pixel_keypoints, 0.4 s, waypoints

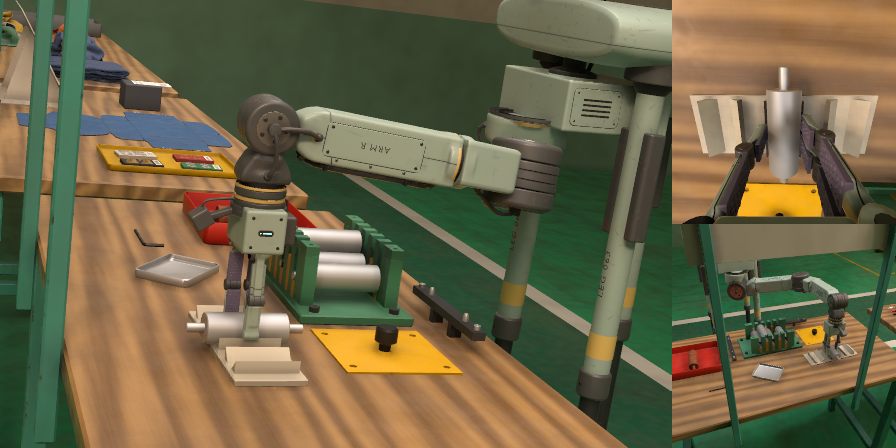R -113 118 1403, -13 97 22, -33 -25 91, 39. Base. Camera 474, 13 -97 -22

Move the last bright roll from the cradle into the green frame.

R429426496421570509416563484 B500500500
